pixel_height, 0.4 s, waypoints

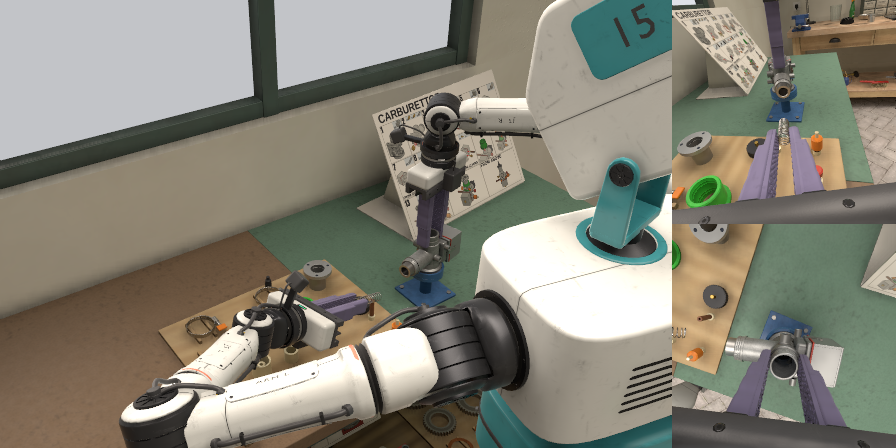R 188 772 1127, -1 100 1, 66 0 75, 34. L 38 807 962, 62 35 70, 75 -2 -66, 15. Base. Camera 914, 0 55 83, 100 -1 0

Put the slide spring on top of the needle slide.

R429235141500500499466 L376291100531499474485 B500500500
